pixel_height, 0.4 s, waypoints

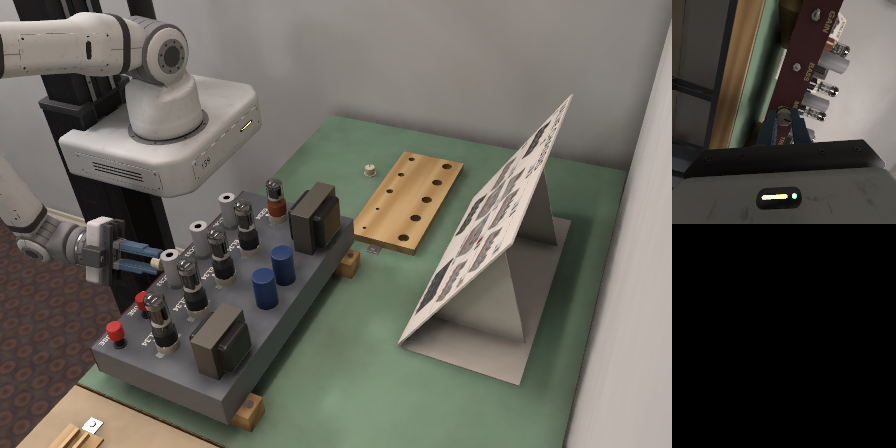R -356 732 832, 96 6 -28, 17 -91 38, 19. Base. Camera 795, -3 62 78, 100 6 0

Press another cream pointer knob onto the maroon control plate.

R157264060504504497481 B500500500
